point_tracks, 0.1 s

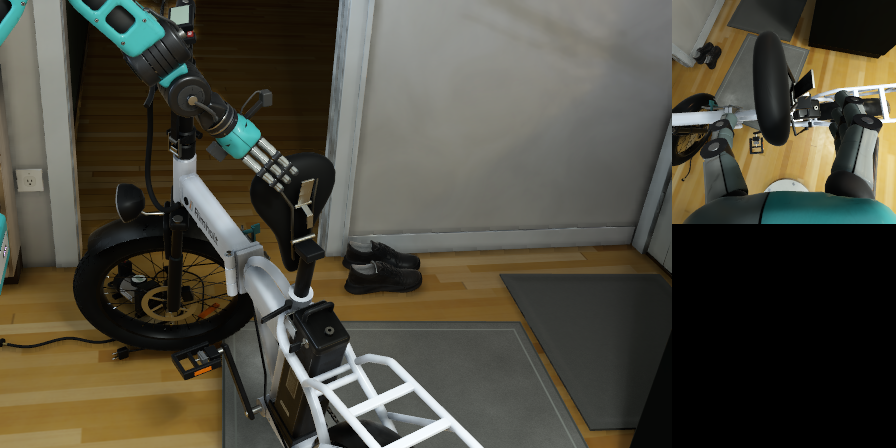R -119 -107 1433, 55 48 68, 50 46 -73, 102, tips 0 -59 122, 19 57 123, 0 57 123, -19 58 124. Camera 1612, 9 -87 -48
0: (225.7, 125.0, 1.351)
1: (254.1, 149.7, 1.478)
2: (284.2, 177.4, 1.389)
3: (0.000, -0.059, 0.122)
4: (0.019, 0.057, 0.123)
5: (0.000, 0.057, 0.123)
6: (-0.019, 0.058, 0.124)

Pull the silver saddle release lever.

0: (238.2, 131.1, 1.370)
1: (265.8, 155.3, 1.495)
2: (295.1, 181.9, 1.410)
3: (0.000, -0.056, 0.123)
4: (0.019, 0.056, 0.123)
5: (0.000, 0.056, 0.123)
6: (-0.019, 0.055, 0.124)
